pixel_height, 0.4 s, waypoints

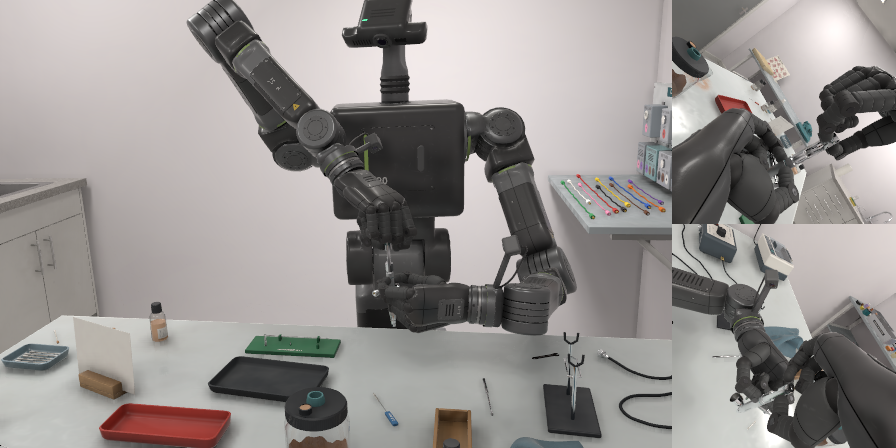R 72 282 932, 8 99 -7, 69 -11 -72, 8, tips 17 31 107, 18 63 108, 6 44 74, -10 40 66, -21 39 60. L 65 329 940, -71 -11 70, 71 -2 71, 0, tips 18 -35 106, 19 -55 108, 7 -45 63, -10 -43 56, -22 -42 51. Base. Camera 502, -1 24 97, 100 4 0

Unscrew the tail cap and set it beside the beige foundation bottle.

R388252219502526499501t500500500i500501500m500500500r500500500l500500500 L384279172500500500500t502481490i505521481m500500500r500501501l501500500 B500500500
